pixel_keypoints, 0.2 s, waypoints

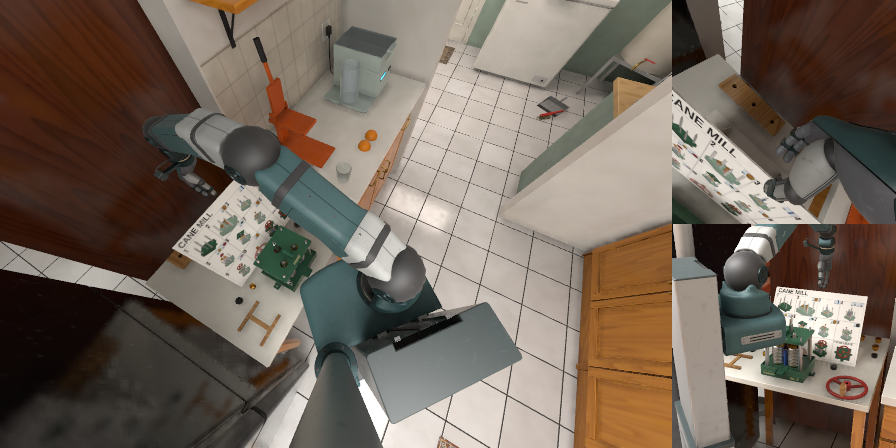R -431 -109 762, 45 58 68, -77 -14 63, 36, tips 15 21 124, 24 72 125, 7 72 125. Base. Camera 929, 0 -44 -90

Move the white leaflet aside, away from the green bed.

R345415512380455515374453506t501500500i500500500m500500500
